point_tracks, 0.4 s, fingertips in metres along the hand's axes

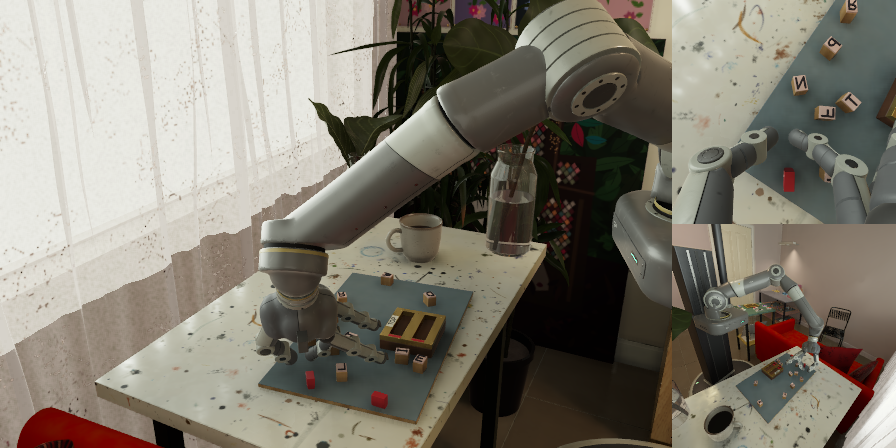R -56 209 1037, -1 64 77, 99 -11 10, 11, tips 0 -19 175, 30 123 158, 0 16 177, -30 123 158. Camera 615, -2 -93 -37
0: (297.9, 312.8, 0.944)
1: (290.8, 353.3, 1.035)
2: (310.2, 350.8, 1.039)
3 thumb: (0.000, -0.019, 0.175)
4 index: (0.030, 0.123, 0.158)
5 middle: (0.000, 0.016, 0.177)
6 ring: (-0.030, 0.123, 0.158)

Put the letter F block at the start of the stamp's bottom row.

0: (316.4, 278.1, 0.977)
1: (306.0, 332.3, 1.051)
2: (333.3, 329.3, 1.054)
3 thumb: (0.000, -0.025, 0.176)
4 index: (0.030, 0.124, 0.156)
5 middle: (0.000, 0.023, 0.178)
6 ring: (-0.030, 0.124, 0.156)
